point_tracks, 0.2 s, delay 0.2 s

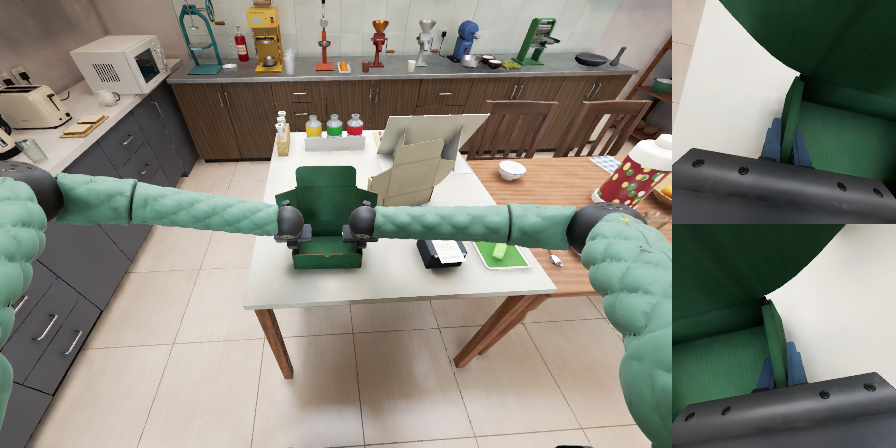R 76 61 952, -1 32 95, 100 -2 2, 9. L -134 59 938, -2 30 95, 100 -1 2, 10. Base. Head -2 45. Camera 745, 0 -70 -71
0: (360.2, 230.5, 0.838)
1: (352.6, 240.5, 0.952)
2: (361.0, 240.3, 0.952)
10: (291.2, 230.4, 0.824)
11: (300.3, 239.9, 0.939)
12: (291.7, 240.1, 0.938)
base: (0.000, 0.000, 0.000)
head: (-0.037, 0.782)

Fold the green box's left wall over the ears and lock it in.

0: (360.5, 233.1, 0.846)
1: (353.2, 242.5, 0.960)
2: (360.7, 242.3, 0.960)
10: (292.0, 235.6, 0.840)
11: (300.4, 244.5, 0.954)
12: (292.5, 244.6, 0.953)
head: (-0.040, 0.781)
